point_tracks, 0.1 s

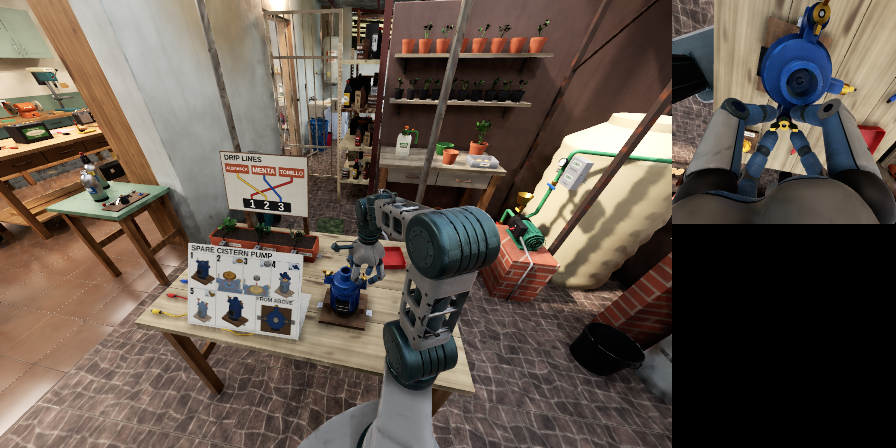R 94 174 756, 0 81 58, 64 -45 63, 32, tips 0 -26 157, 25 0 158, 0 25 157, -25 0 157. Base. Camera 786, 0 -81 -58
0: (366.0, 248.2, 0.686)
1: (358.7, 279.7, 0.740)
2: (367.4, 270.5, 0.772)
3: (0.000, -0.026, 0.157)
4: (0.025, 0.000, 0.158)
5: (0.000, 0.025, 0.157)
6: (-0.025, 0.000, 0.157)
base: (0.000, 0.000, 0.000)

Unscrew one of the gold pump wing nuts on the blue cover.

0: (366.0, 248.2, 0.686)
1: (359.3, 279.0, 0.742)
2: (366.8, 271.1, 0.770)
3: (0.000, -0.022, 0.157)
4: (0.020, 0.000, 0.158)
5: (0.000, 0.020, 0.157)
6: (-0.020, 0.000, 0.157)
